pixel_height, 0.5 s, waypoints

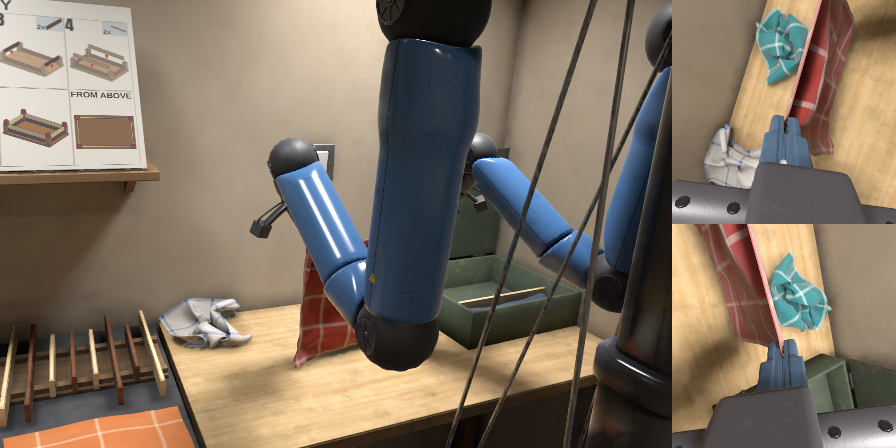R 162 318 1097, -44 84 33, -33 -49 80, 2. L -22 311 998, 16 77 62, 49 48 -72, 3. Base. Camera 549, 1 26 97, 100 -5 0

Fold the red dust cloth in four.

R419266186497499497498 L324275195496501498499 B500500500
